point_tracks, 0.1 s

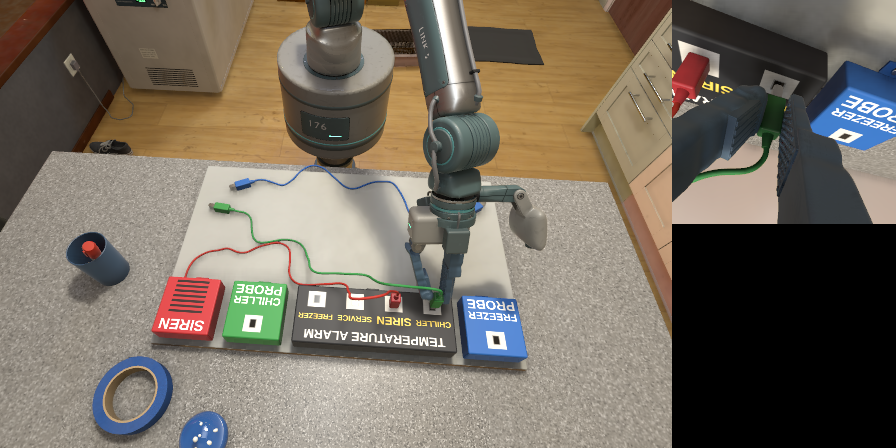R 173 113 615, 2 90 43, 100 -2 -1, 15. Base. Camera 1574, 1 -53 -85
0: (448.5, 226.3, 0.563)
1: (429.5, 291.9, 0.615)
2: (450.7, 291.6, 0.615)
base: (0.000, 0.000, 0.000)

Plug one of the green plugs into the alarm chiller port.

0: (446.5, 229.5, 0.571)
1: (432.4, 293.9, 0.623)
2: (444.4, 293.7, 0.623)
